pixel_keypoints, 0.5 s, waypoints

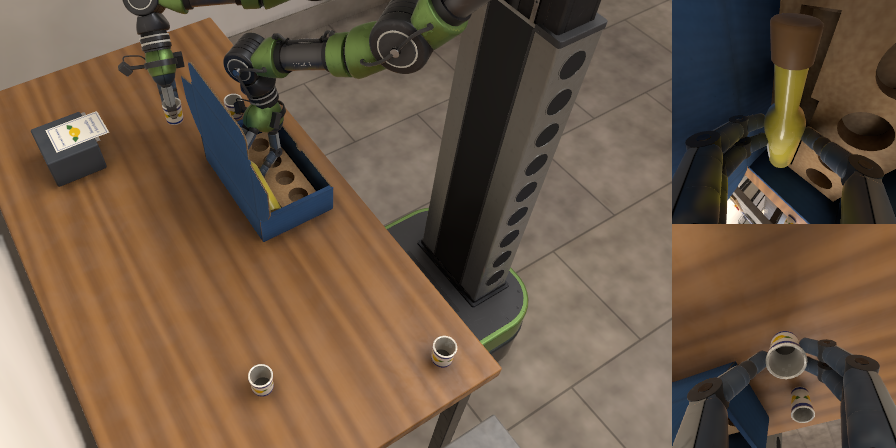R -361 -260 1461, -1 60 80, -29 -76 58, 31, tips 0 -24 144, 12 25 146, -12 25 146. L -173 -112 1384, -24 93 29, 67 -6 74, 35, tips 0 27 145, 12 -27 147, -12 -24 146. Base. Camera 1099, 1 -60 -80

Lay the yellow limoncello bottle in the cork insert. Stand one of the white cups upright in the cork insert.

R325257500338331503335314497t500518495i500482494m500481494 L428335500427419501405418498t500503500i500497500m500497500 B500500500
